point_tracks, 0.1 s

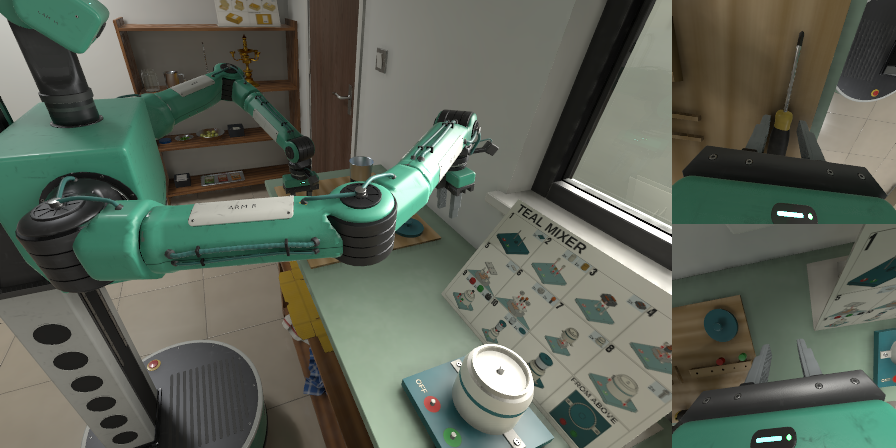R 278 -40 834, 13 78 61, 36 54 -76, 38. L -118 -57 1146, -3 83 56, -94 17 -31, 40. Base. Camera 647, 3 -82 -57
0: (450.6, 164.1, 0.761)
1: (439.6, 201.2, 0.856)
2: (453.8, 213.0, 0.812)
10: (299.7, 174.6, 1.078)
11: (292.1, 207.8, 1.136)
12: (309.0, 205.0, 1.155)
base: (0.000, 0.000, 0.000)

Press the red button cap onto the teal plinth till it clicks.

0: (432.8, 167.1, 0.803)
1: (424.2, 202.1, 0.898)
2: (436.9, 213.3, 0.854)
10: (299.4, 170.5, 1.071)
11: (291.8, 204.1, 1.130)
12: (308.9, 201.4, 1.148)
